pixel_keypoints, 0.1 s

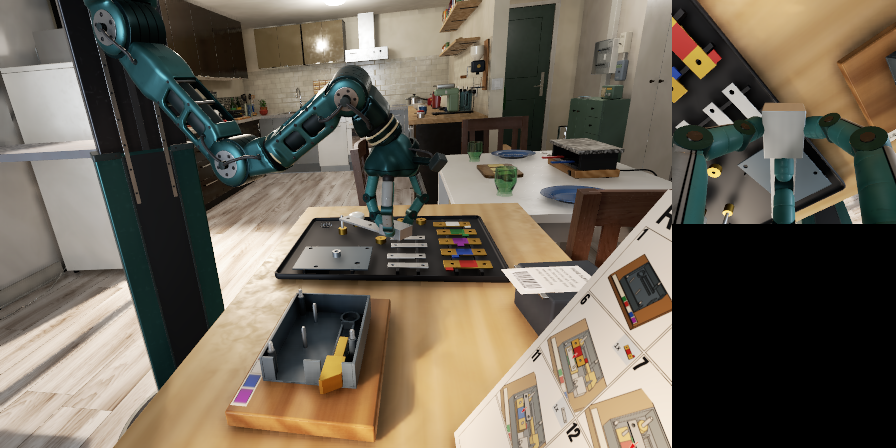R 102 0 693, 5 95 31, -97 12 -21, 33, tips 0 -27 151, 22 13 151, -18 11 150. Base. Camera 1154, -7 -94 -33

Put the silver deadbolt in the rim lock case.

R541402413552509410530511422t501534480i462472467m527484482
